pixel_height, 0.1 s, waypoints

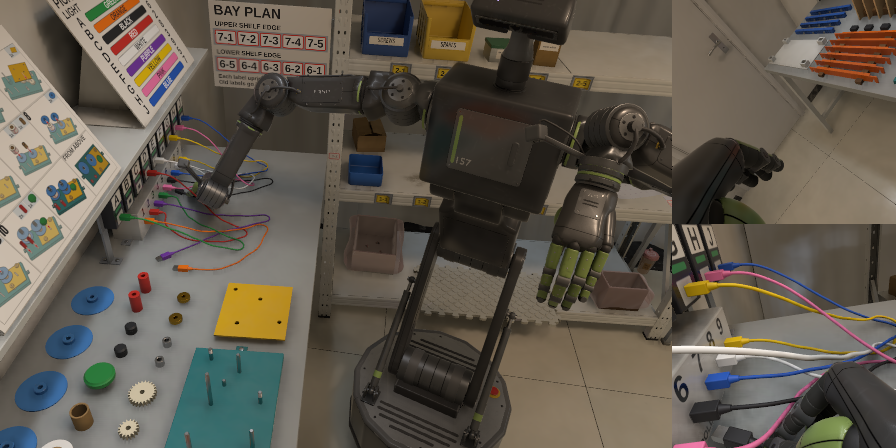R -366 877 1291, -65 68 33, 37 -9 93, 0, tips 19 43 125, 17 51 126, 6 43 70, -10 40 62, -21 40 56. L 354 516 597, 0 100 0, 44 0 90, 96, tips 15 12 123, 21 -106 124, 4 -106 125, -13 -107 122, -28 -104 102. Base. Camera 889, 3 60 80, 100 -6 0

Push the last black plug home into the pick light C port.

R194193012500500500500t500527487i506472486m500500497r500500497l500500498 L552271372500500500500 B500500500
